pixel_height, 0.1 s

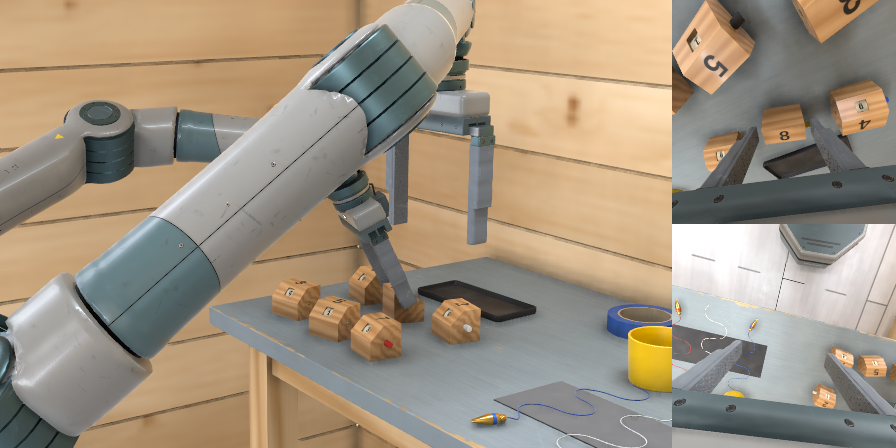R 124 304 1346, 0 100 0, -63 0 78, 128. L 98 495 1703, 42 90 12, -26 0 97, 80. Camera 539, 0 22 98, 100 0 0

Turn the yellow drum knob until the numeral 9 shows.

R435223234500501501492 L397290044500500500500
